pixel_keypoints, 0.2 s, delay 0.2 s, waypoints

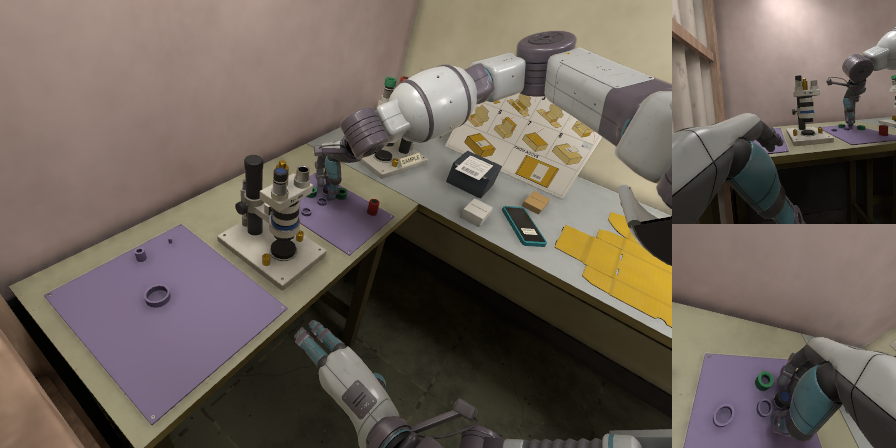R -20 -101 1019, -12 74 66, -29 -66 69, 41, tips 21 27 153, 34 88 154, 9 88 154. L 9 235 660, -15 10 98, 71 70 4, 119, tips 21 14 152, 30 -130 154, 6 -130 154. Base. Camera 636, 13 -75 -65

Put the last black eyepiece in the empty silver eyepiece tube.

R497384500494450505489435495t500507500i500491500m500491500 L517732499t500500500i500500500m500500500 B500501500
